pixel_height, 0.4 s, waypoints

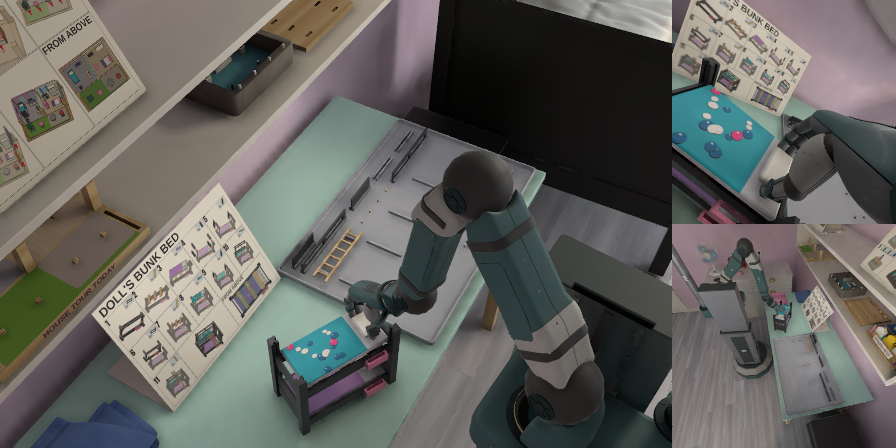R 40 1316 894, -8 100 -3, -57 -2 82, 49, tips 14 9 125, 20 73 125, 3 73 124. Base. Camera 1508, -1 75 66, 100 1 0

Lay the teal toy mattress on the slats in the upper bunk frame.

R360321190499501501486t502540491i500475493m501487496 B500500500
